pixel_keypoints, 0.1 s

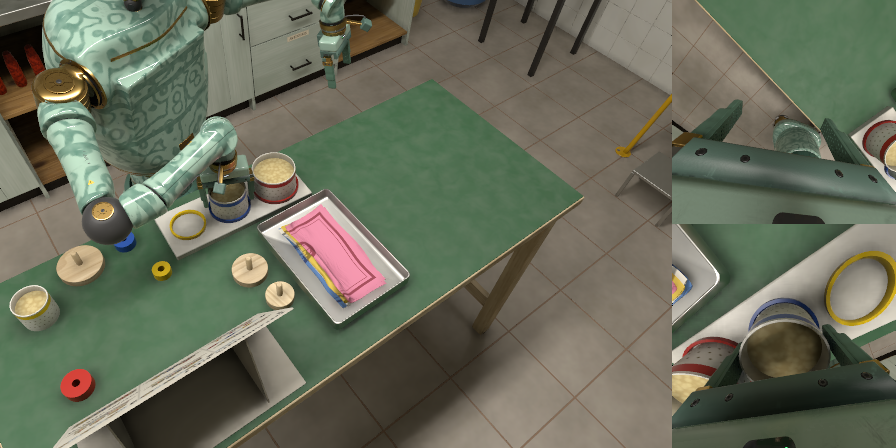R -268 -65 1302, -6 60 80, -96 19 -21, 102. L 10 -420 1437, 12 65 75, -34 74 -58, 110. Base. Camera 1905, 5 -60 -80

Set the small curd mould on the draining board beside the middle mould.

R386404491417448492367461492 L497211500 B500500500
